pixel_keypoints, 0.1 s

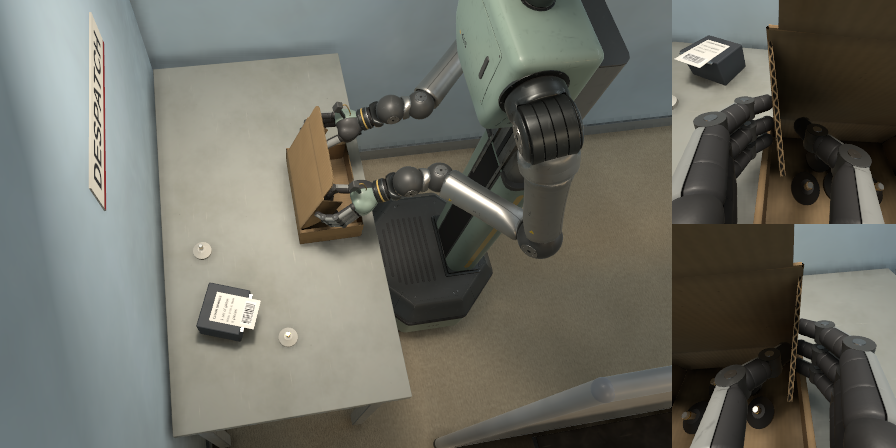R -70 -234 1606, -92 29 28, -16 -90 40, 0, tips 0 1 140, 23 20 147, 0 18 146, -23 15 145. L -33 -38 1525, -92 29 28, -16 -90 40, 19, tips 0 20 145, 23 -19 147, 0 -17 146, -23 -19 147. Base. Camera 2304, 7 -42 -91

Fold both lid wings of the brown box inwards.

R520360515478381506477372506t500510494i500487496m500488496r500492497 L534461517489469507491485509t500501500i500511496m500503499r500500500 B500500500
